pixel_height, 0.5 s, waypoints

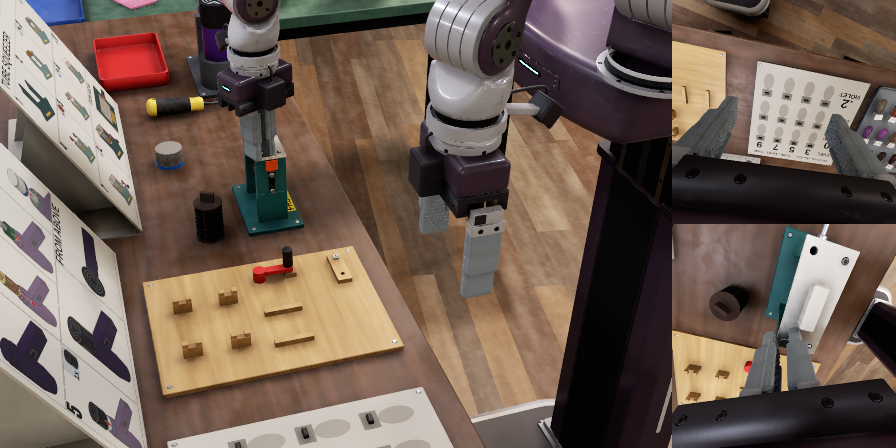R -110 641 1110, 0 100 0, 74 0 67, 13. L 112 517 696, 0 100 1, 29 0 -96, 94. Base. Camera 767, 0 57 82, 100 0 0

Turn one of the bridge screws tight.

R259146126500402501487 L454249250 B500500500
